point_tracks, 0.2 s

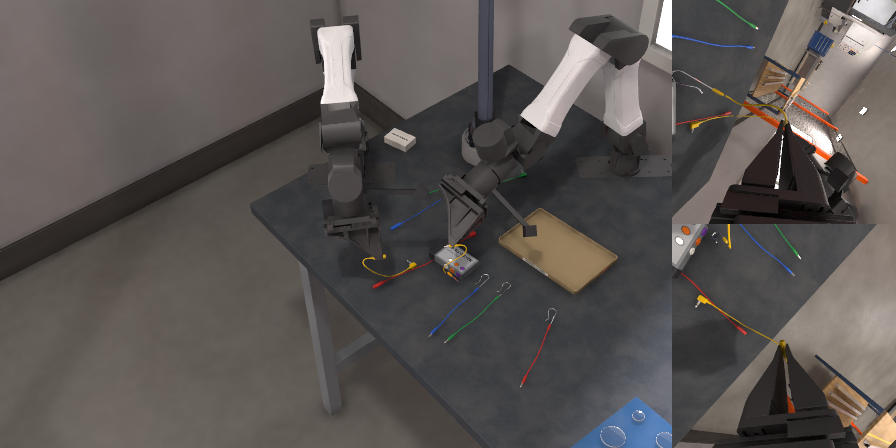R 79 54 1643, 11 92 37, 5 37 -93, 6. L 220 32 1653, -70 69 -19, -11 -37 -92, 4. Camera 1343, -9 -70 -70
0: (371.5, 191.3, 1.598)
1: (377.3, 249.2, 1.655)
2: (378.6, 254.9, 1.631)
10: (496.7, 196.1, 1.676)
11: (453.7, 238.0, 1.642)
12: (453.6, 242.5, 1.664)

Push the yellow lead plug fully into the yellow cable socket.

0: (382.9, 188.3, 1.609)
1: (389.0, 250.6, 1.646)
2: (390.7, 253.3, 1.627)
10: (520.4, 188.1, 1.651)
11: (477.7, 234.2, 1.631)
12: (476.5, 235.9, 1.650)
